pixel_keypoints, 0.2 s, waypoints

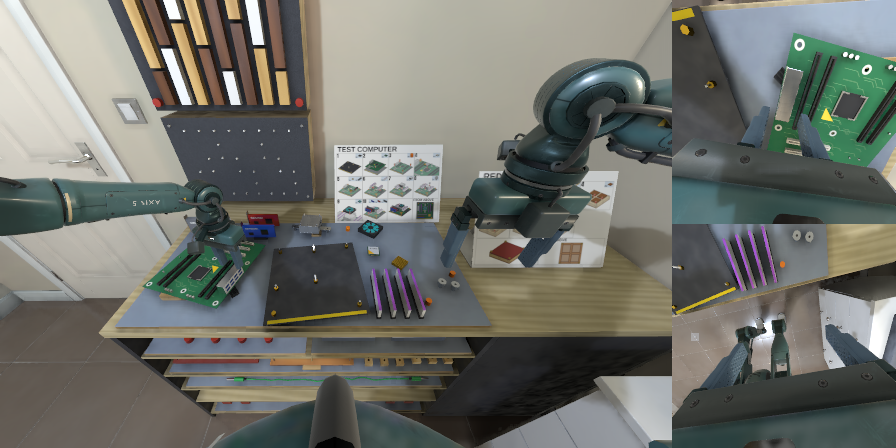R 227 50 335, 0 79 61, 100 0 0, 110. L -287 104 612, 0 79 61, -96 -16 22, 40. Base. Head 0 38. Camera 554, 0 -79 -61

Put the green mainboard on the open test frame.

R693441500 L382512514387558513405564513 B500500500
